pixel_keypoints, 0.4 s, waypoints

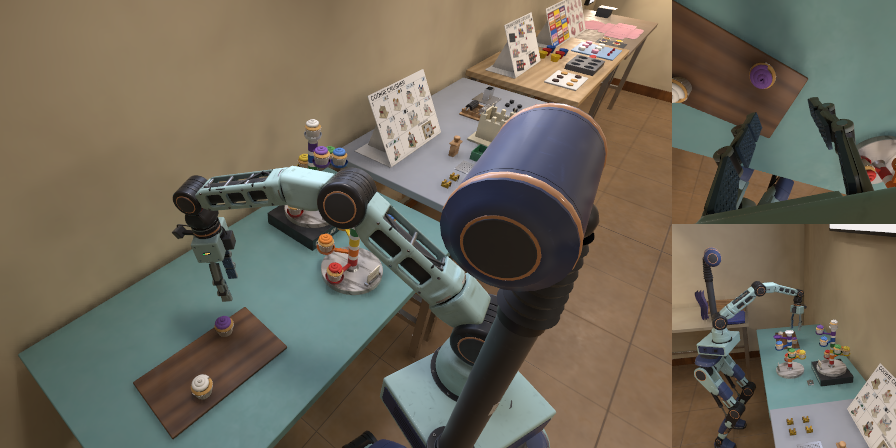R -276 152 1081, 10 76 64, -1 -64 77, 66. Base. Camera 996, 4 -76 -64

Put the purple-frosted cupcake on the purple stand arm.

R362582523376646525383611518 B500500500
